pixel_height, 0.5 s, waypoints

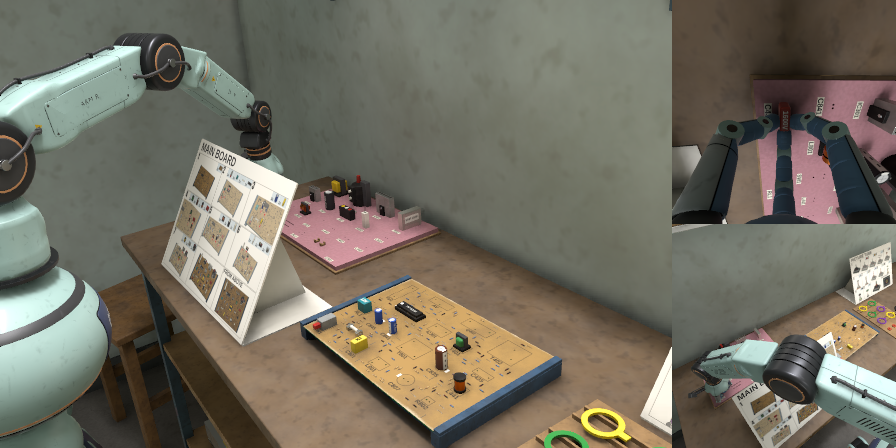R -218 589 1482, 5 99 14, 100 -6 6, 8, tips 0 -13 146, 11 8 146, -8 5 145. Base. Camera 626, -4 40 92, 100 9 0

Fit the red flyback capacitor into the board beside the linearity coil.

R276192087500502500492t500504498i496493497m503498498 B500500500
